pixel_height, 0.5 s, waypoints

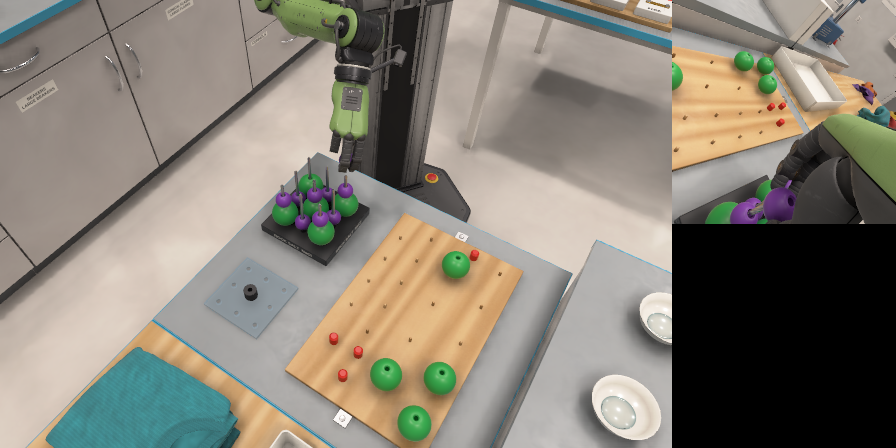R 19 692 701, -15 99 -5, -3 -5 -100, 23, tips 15 28 124, 24 66 125, 6 67 125, -10 43 56. Base. Camera 843, 0 79 62, 100 0 0

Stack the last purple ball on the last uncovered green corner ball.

R308147145498517503485t502515496i499492498m500493498r500499500 B500500500
